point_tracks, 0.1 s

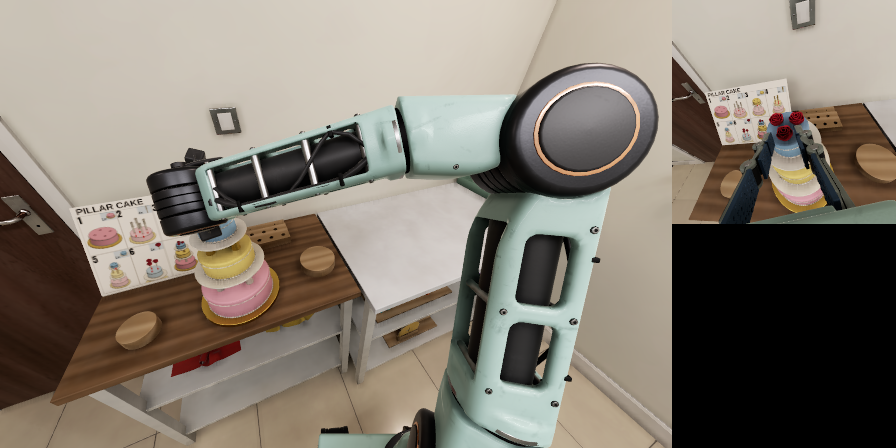R -292 -22 508, -44 1 90, 84 -34 42, 37. Base. Camera 649, 0 -80 -60
0: (201.7, 209.9, 0.400)
1: (192.6, 217.4, 0.496)
2: (219.7, 209.5, 0.520)
base: (0.000, 0.000, 0.000)

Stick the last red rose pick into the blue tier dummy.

0: (203.5, 208.9, 0.359)
1: (193.4, 217.5, 0.454)
2: (222.7, 208.9, 0.478)
